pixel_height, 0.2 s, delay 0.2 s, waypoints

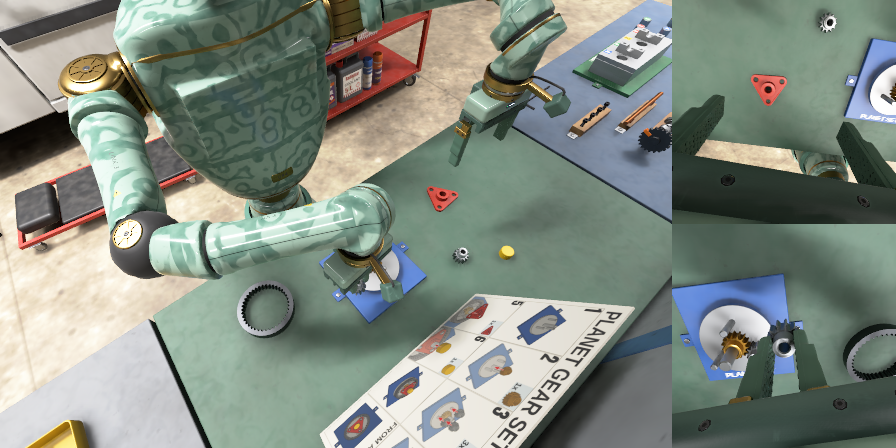R 16 556 237, -1 100 0, -72 0 -69, 20. L 254 450 466, 0 100 0, -84 1 -54, 110. Base. Camera 690, -4 84 55, 100 4 0

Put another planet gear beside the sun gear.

R384254137499501499480 L477144240500500501500 B500500500
